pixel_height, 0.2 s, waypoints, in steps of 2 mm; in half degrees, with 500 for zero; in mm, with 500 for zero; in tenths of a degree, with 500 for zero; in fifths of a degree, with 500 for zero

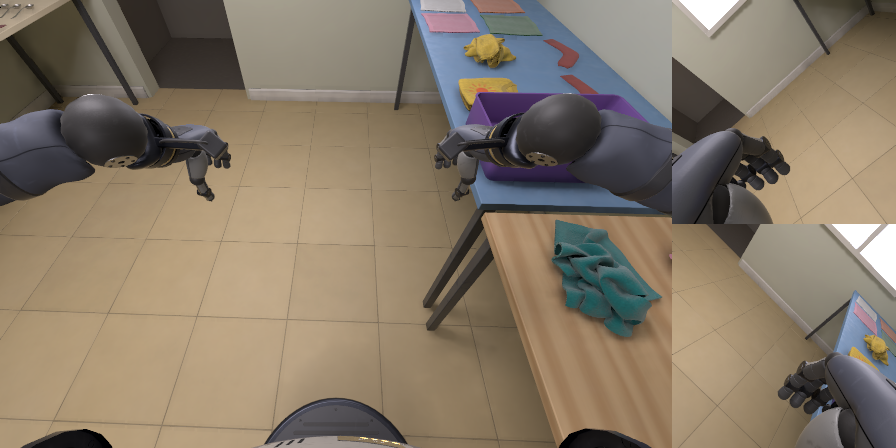R 205 377 392, 0 100 10, -15 -10 98, 59, tips 14 10 124, 21 84 125, 4 84 125, -12 85 121, -28 87 109. L -216 375 390, 0 99 10, -11 10 -99, 60, tips 15 -10 124, 21 -85 125, 4 -84 125, -13 -85 122, -28 -87 109. Base. Head 0 53. Camera 1408, 0 80 61, 100 0 0

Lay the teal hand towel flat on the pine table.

R449177516500500500501t500500500i500500500m500500500r500500500l500501500 L215177517500500500501t500500500i500500500m500500500r500500500l500500500 B502500497 E500501
